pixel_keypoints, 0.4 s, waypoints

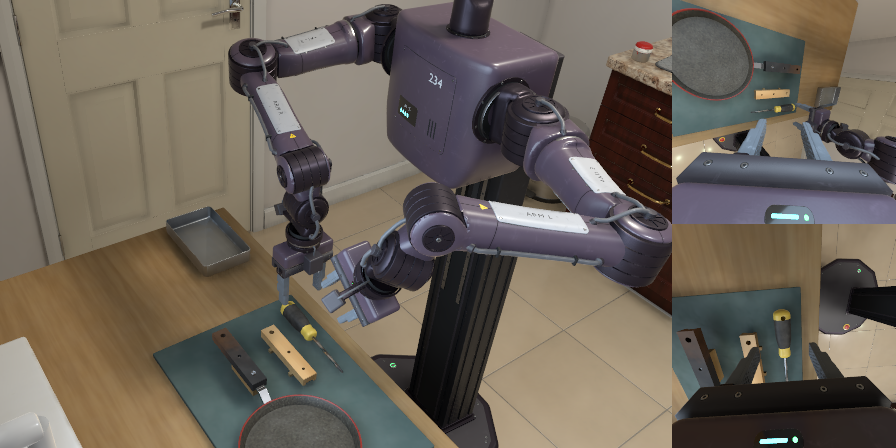R -69 131 1385, -7 80 60, 80 -31 52, 70. L 3 118 1099, -41 34 85, -43 -89 14, 50. Base. Camera 1042, 7 -80 -60

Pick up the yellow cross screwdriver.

R467577531449654535477634526 L536580500
